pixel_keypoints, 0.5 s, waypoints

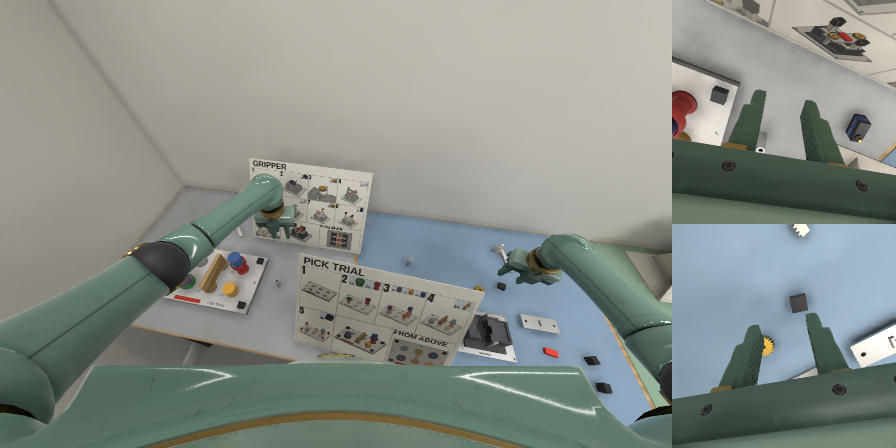R 540 161 693, 7 48 88, 86 41 -29, 42. L -183 35 748, -1 60 80, 100 1 0, 35. Base. Head 0 53. Camera 738, 0 -60 -80

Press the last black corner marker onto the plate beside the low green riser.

R701567535664577530684590531 L437480500453514500437514500 B500500500 E501500
